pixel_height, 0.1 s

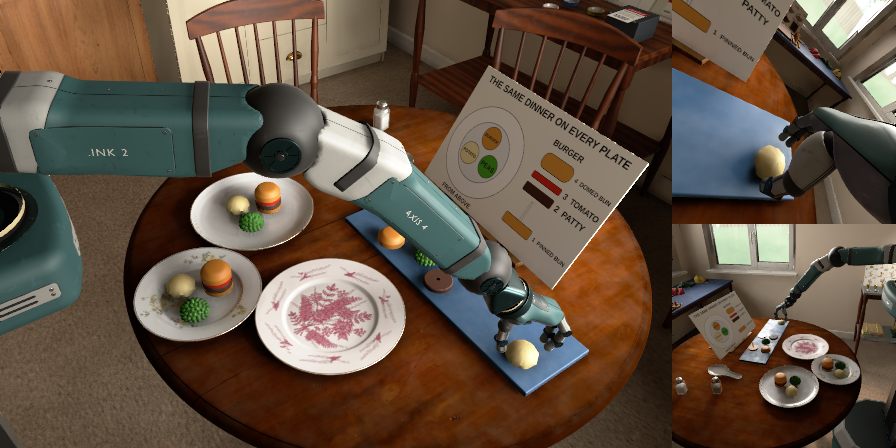R 312 768 589, 0 100 0, 99 0 14, 62, tips 15 9 124, 24 85 125, 6 85 125. Base. Camera 817, 0 65 76, 100 0 0

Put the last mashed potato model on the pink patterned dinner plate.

R522347034500500500501t500500500i500500500m500500500 B500500500
